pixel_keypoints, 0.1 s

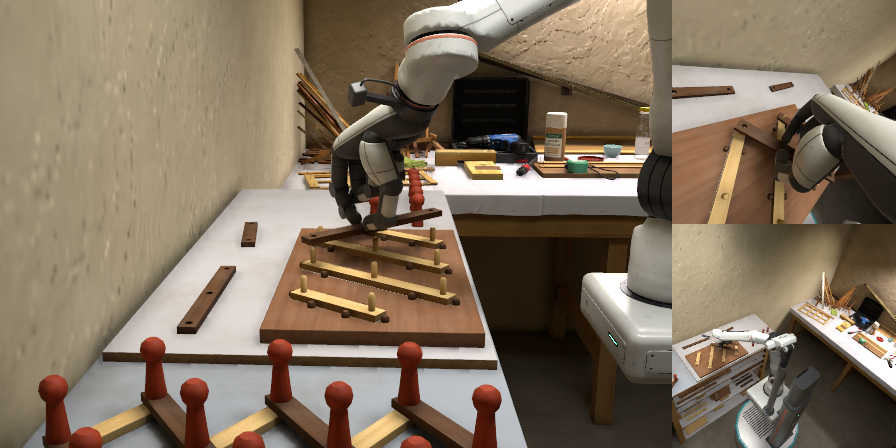R 40 6 1121, 1 97 25, -53 -21 82, 6, tips 24 47 155, 26 83 158, 9 64 89, -15 61 80, -31 59 73. Base. Camera 363, -1 -97 -25

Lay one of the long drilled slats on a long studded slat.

R527381501531509502523504498t502513494i502488494m500500500r501500500l501500500 B500500500
